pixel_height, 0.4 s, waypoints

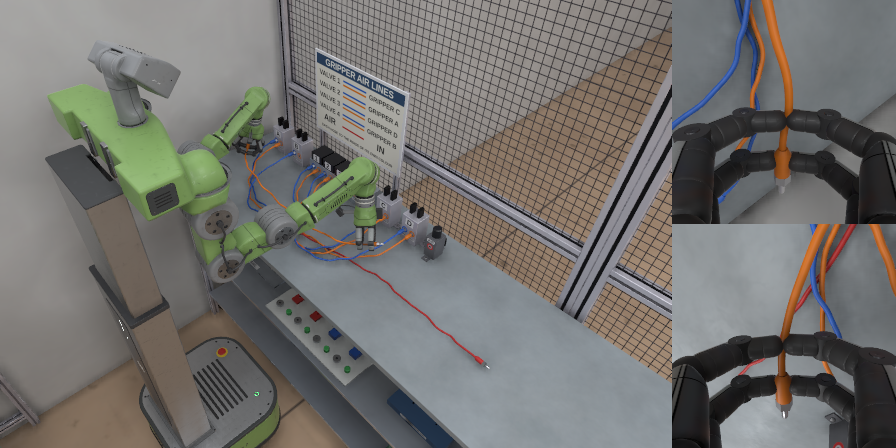R 103 1128 1109, 6 95 -29, 14 28 95, 0, tips 18 -8 128, 18 7 129, -18 10 128, -18 -12 129. L -335 1108 1601, -27 96 10, -96 -27 -3, 0, tips 19 8 129, 18 -6 129, -18 -12 129, -18 11 128. Base. Camera 1217, 0 68 73, 100 -1 0

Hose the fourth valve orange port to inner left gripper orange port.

R358219087537464509500t500519485i500470474m500472479r500529476 L270152099492537509500t499481485i500528475m500530477r500472479 B500500500
